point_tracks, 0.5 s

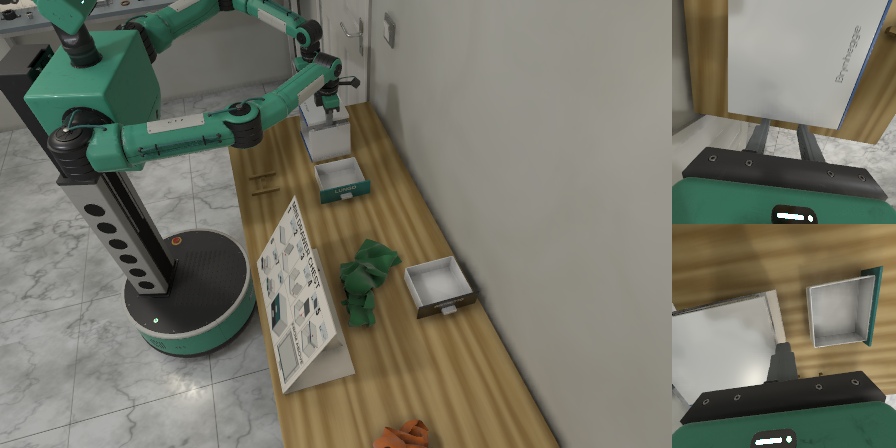R -23 -356 1530, 2 61 79, 27 76 -59, 0. L -83 -504 1648, 3 64 76, -95 25 -17, 40. Base. Camera 1148, -4 -63 -78
0: (327.0, 90.0, 1.435)
1: (327.4, 117.7, 1.536)
2: (329.0, 121.3, 1.524)
10: (310.1, 56.9, 1.557)
11: (304.7, 88.6, 1.643)
12: (320.3, 85.4, 1.653)
base: (0.000, 0.000, 0.000)

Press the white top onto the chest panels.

0: (326.6, 89.1, 1.442)
1: (326.9, 116.1, 1.545)
2: (328.5, 119.8, 1.533)
10: (311.2, 58.3, 1.554)
11: (306.3, 90.5, 1.638)
12: (322.0, 87.3, 1.648)
